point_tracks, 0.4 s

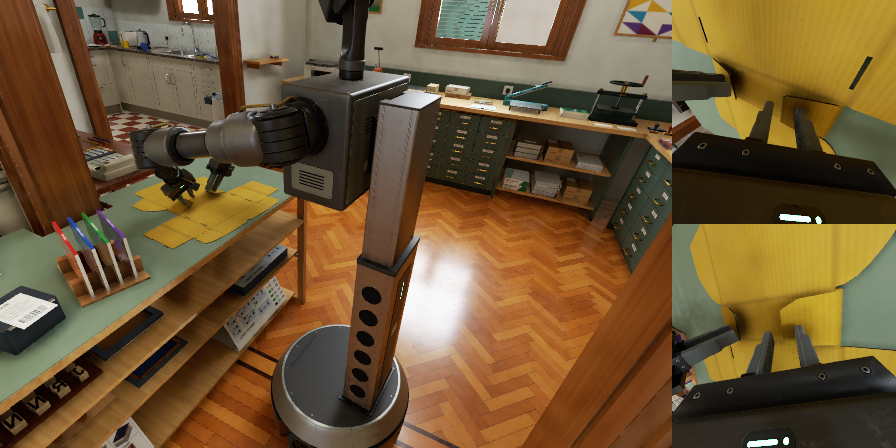R -511 -148 1419, -49 85 21, 31 -5 95, 30. L -570 -97 1331, -3 47 88, -58 71 -40, 30. Base. Camera 1479, 5 -85 -52
0: (222.6, 161.0, 1.395)
1: (206.3, 186.7, 1.396)
2: (214.2, 187.3, 1.443)
10: (175.0, 179.7, 1.225)
11: (181.9, 202.2, 1.321)
12: (191.6, 193.3, 1.341)
base: (0.000, 0.000, 0.000)

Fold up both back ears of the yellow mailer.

0: (233.5, 148.4, 1.359)
1: (219.9, 177.5, 1.360)
2: (233.3, 176.8, 1.430)
10: (177.2, 168.9, 1.162)
11: (180.5, 200.6, 1.234)
12: (196.8, 187.6, 1.276)
